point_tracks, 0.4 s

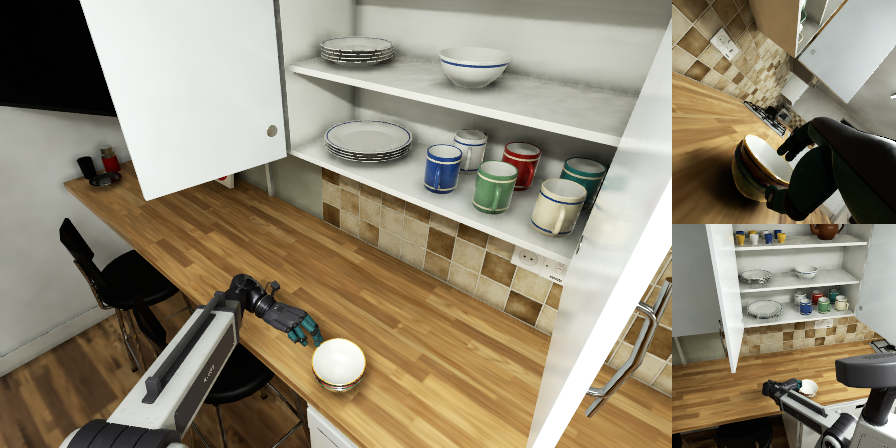R -67 308 1057, 52 83 20, 68 -27 -68, 43, tips 15 18 122, 24 76 123, 7 76 123, -8 32 78, -18 32 70. Camera 1863, -1 -83 -56
0: (284.9, 303.8, 1.034)
1: (302.3, 340.5, 1.078)
2: (317.5, 338.8, 1.036)
3: (0.015, 0.018, 0.122)
4: (0.024, 0.076, 0.123)
5: (0.007, 0.076, 0.123)
6: (-0.008, 0.032, 0.078)
7: (-0.018, 0.032, 0.070)

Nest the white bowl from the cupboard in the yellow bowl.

0: (284.0, 297.3, 1.024)
1: (301.6, 334.6, 1.069)
2: (316.9, 332.6, 1.027)
5: (0.007, 0.077, 0.123)
6: (-0.008, 0.032, 0.077)
